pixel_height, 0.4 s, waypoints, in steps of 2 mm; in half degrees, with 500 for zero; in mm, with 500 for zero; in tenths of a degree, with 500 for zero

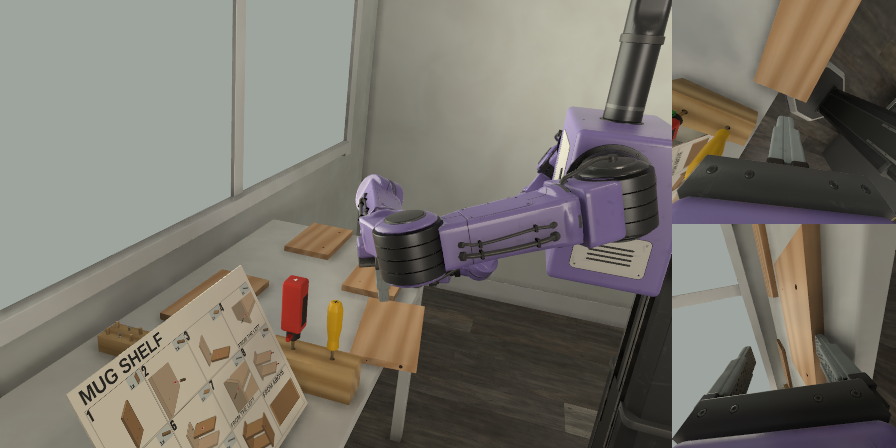R 251 640 1457, -91 25 33, 24 97 -8, 84. L 137 516 1026, 14 99 0, 99 -14 3, 0. Base. Camera 1458, 3 34 94, 100 -7 0

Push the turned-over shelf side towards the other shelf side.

R384260409500500500499 L382293471500500500500
